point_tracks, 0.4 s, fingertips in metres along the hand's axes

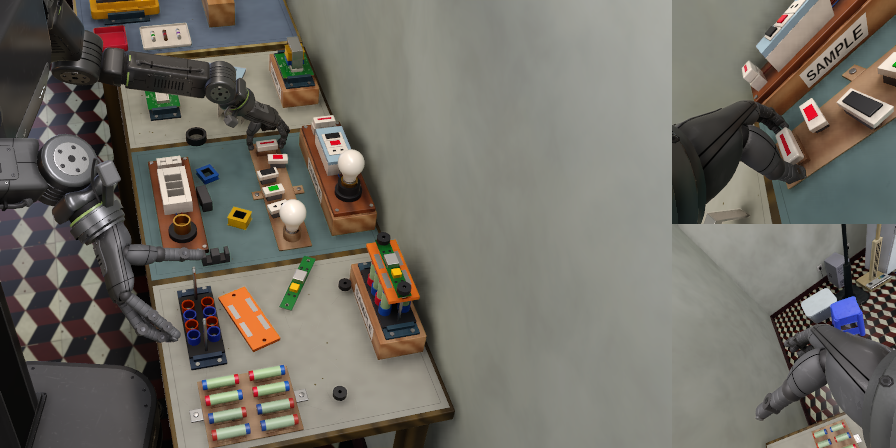R -180 82 1042, 89 33 31, -23 92 -31, 81, tips 13 -10 103, 18 89 104, 3 90 105, -11 90 102, -24 88 86. L -158 -181 2007, -6 70 71, -96 15 -22, 55, tips 13 -5 105, 20 -73 105, 5 -72 105, -8 -33 56, -18 -33 50. Base. Camera 1339, 6 -70 -71
0: (82.3, 260.6, 1.005)
1: (194.1, 252.9, 1.057)
2: (169.9, 333.7, 1.026)
3 thumb: (0.013, -0.010, 0.103)
4 index: (0.018, 0.089, 0.104)
5 middle: (0.003, 0.090, 0.105)
6 ring: (-0.011, 0.090, 0.102)
7 little: (-0.024, 0.088, 0.086)
10: (265.5, 100.9, 1.921)
11: (249.1, 145.1, 1.998)
12: (281.3, 141.0, 2.015)
13 thumb: (0.013, -0.005, 0.105)
14 index: (0.020, -0.073, 0.105)
15 middle: (0.005, -0.072, 0.105)
16 ring: (-0.008, -0.033, 0.056)
17 little: (-0.018, -0.033, 0.050)
base: (0.000, 0.000, 0.000)

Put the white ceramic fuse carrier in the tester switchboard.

0: (82.3, 260.5, 1.005)
1: (194.1, 252.8, 1.057)
2: (169.9, 333.6, 1.026)
10: (265.5, 100.9, 1.921)
11: (252.0, 144.7, 2.000)
12: (278.4, 141.4, 2.013)
13 thumb: (0.013, -0.012, 0.105)
14 index: (0.020, -0.064, 0.105)
15 middle: (0.005, -0.064, 0.105)
16 ring: (-0.009, -0.033, 0.056)
17 little: (-0.017, -0.033, 0.050)
